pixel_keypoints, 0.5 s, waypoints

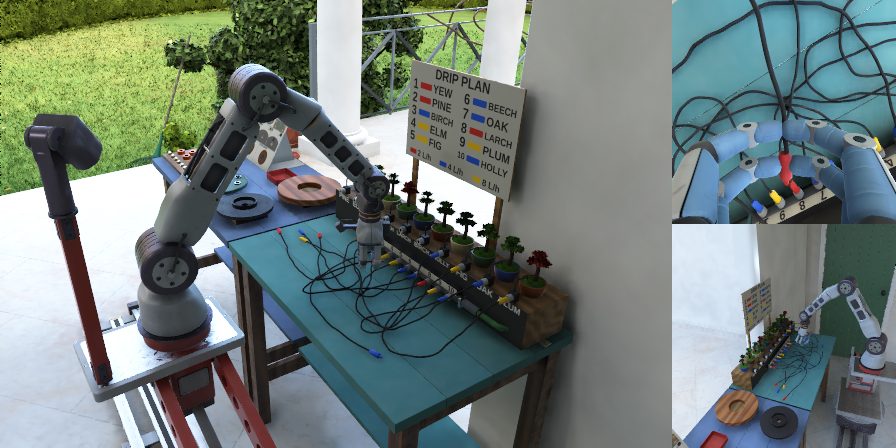R 89 111 1536, 0 85 52, -4 -52 85, 0, tips 19 -8 131, 18 5 131, -18 11 130, -18 -11 129. Base. Camera 915, 0 -89 -46

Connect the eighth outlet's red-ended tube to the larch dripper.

R543461577543519571540514569t500516489i500475480m500479485r500521485 B500500500
